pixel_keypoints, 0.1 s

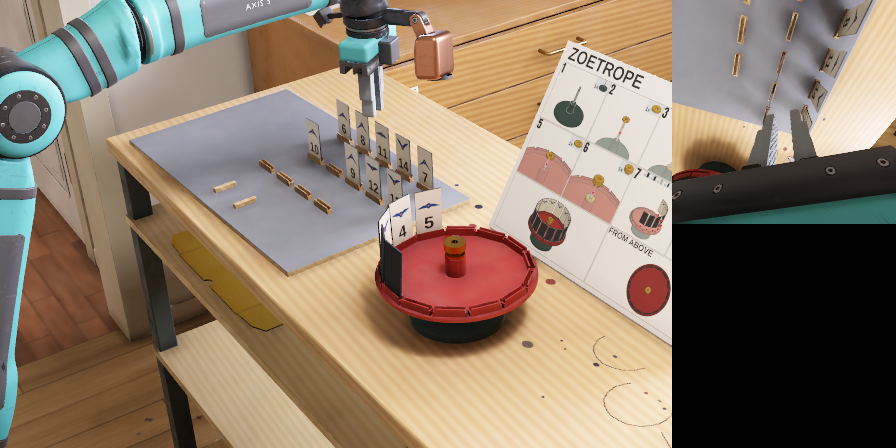R 57 -184 1741, 9 86 50, 44 -48 76, 16. Camera 888, -8 -86 -51

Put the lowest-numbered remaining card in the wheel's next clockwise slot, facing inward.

R518201542516311543529300540
